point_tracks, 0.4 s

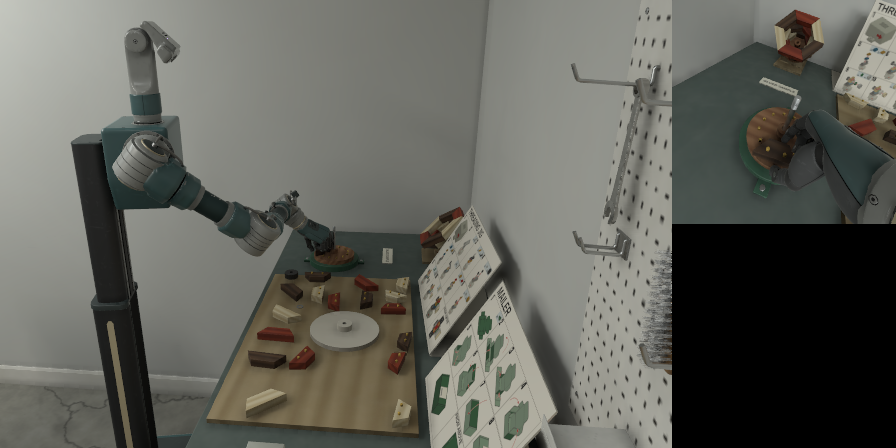R -54 85 1886, 5 74 67, 99 3 -11, 25, tips 15 19 124, 15 75 125, 7 43 74, -10 41 64, -22 40 57. Base. Camera 1648, 0 -94 -35
0: (316.9, 221.8, 1.805)
1: (312.8, 247.3, 1.888)
2: (325.7, 247.8, 1.884)
3: (0.015, 0.019, 0.124)
4: (0.015, 0.075, 0.125)
5: (0.007, 0.043, 0.074)
6: (-0.010, 0.041, 0.064)
7: (-0.022, 0.040, 0.057)
base: (0.000, 0.000, 0.000)

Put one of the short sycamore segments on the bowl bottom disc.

0: (317.5, 218.1, 1.756)
1: (312.8, 245.3, 1.835)
2: (326.6, 246.0, 1.830)
3: (0.015, 0.018, 0.125)
4: (0.015, 0.075, 0.126)
6: (-0.010, 0.040, 0.066)
7: (-0.021, 0.039, 0.059)
